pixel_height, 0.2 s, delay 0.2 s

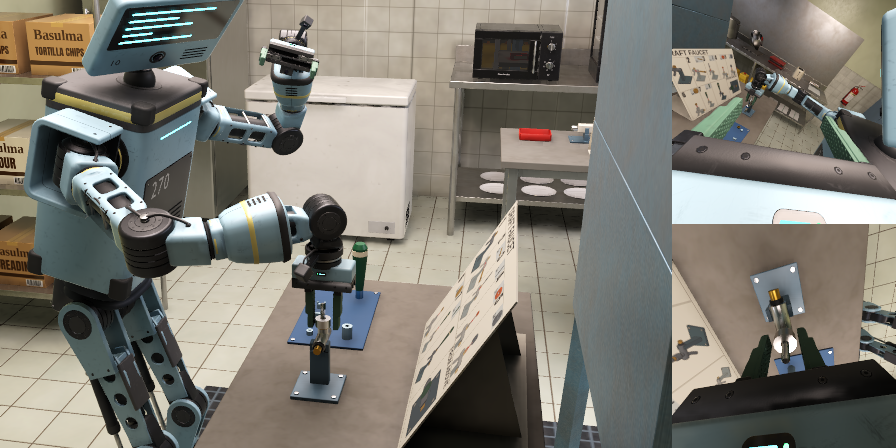R -19 701 1379, 0 100 0, -98 0 20, 37. L -112 318 1932, -1 12 -99, -97 -25 -2, 110. Base. Camera 823, 0 35 94, 100 -1 0

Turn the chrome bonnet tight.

R323320122500397499500 L287066506
